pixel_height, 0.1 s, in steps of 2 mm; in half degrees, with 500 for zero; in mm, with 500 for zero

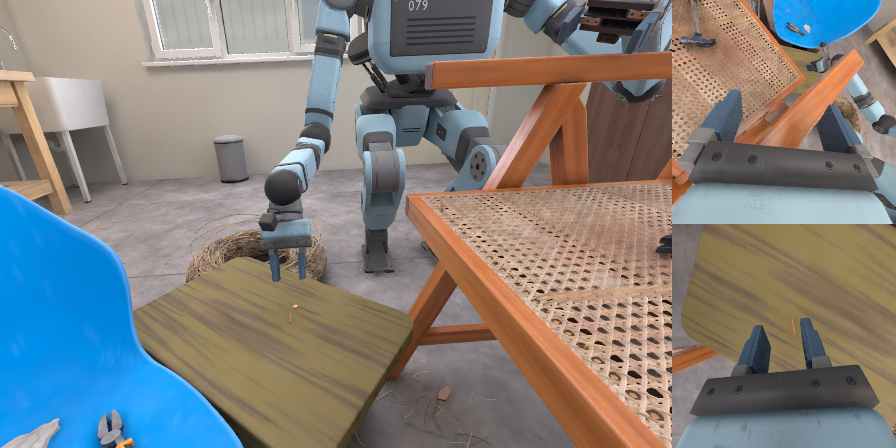R -106 326 537, 4 88 -47, -100 1 -7, 40. L 450 -73 618, -72 51 -47, -65 -25 71, 94. Camera 687, -2 38 92, 100 4 0

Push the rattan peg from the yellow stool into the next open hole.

R285276177501504502500 L598033380
